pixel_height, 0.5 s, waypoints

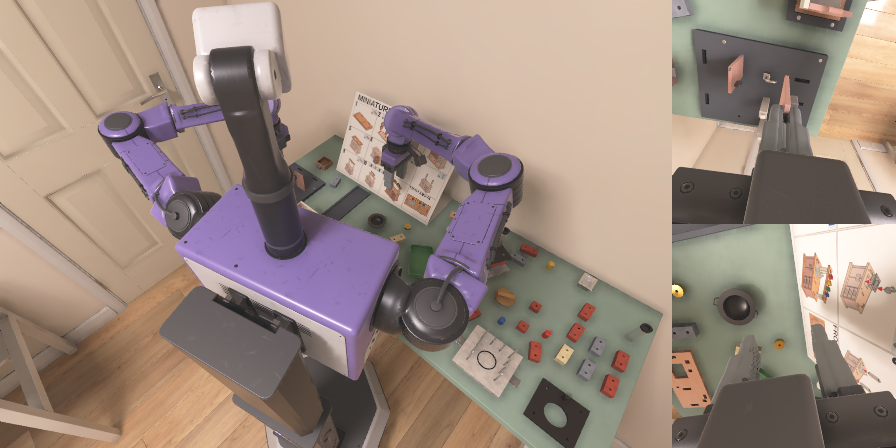R 146 726 756, 0 100 0, 69 0 72, 51. L -218 681 803, 0 100 1, -70 1 -72, 4. Base. Camera 865, -4 78 63, 100 5 0

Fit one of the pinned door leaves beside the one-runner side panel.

R394178139500500500500 L281192169499500500496 B500500500
